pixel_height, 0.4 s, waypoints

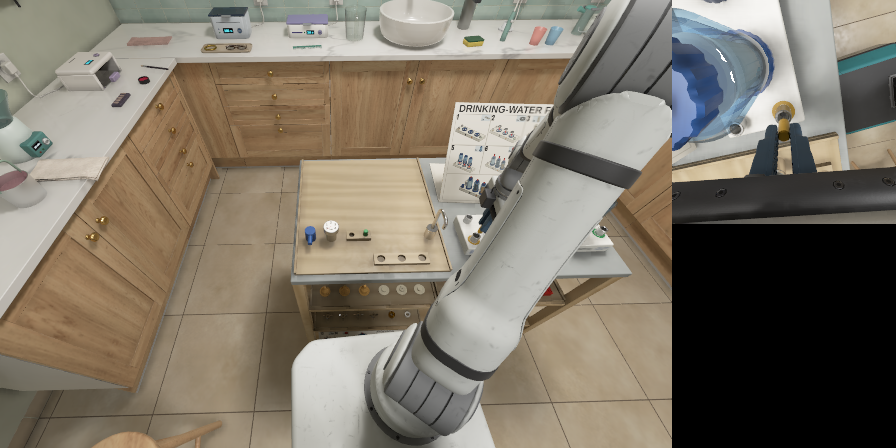R 388 589 448, -1 100 0, -13 0 -99, 12. Base. Camera 703, 0 80 61, 100 0 0

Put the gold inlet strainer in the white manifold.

R484224110500500500495 B500500500
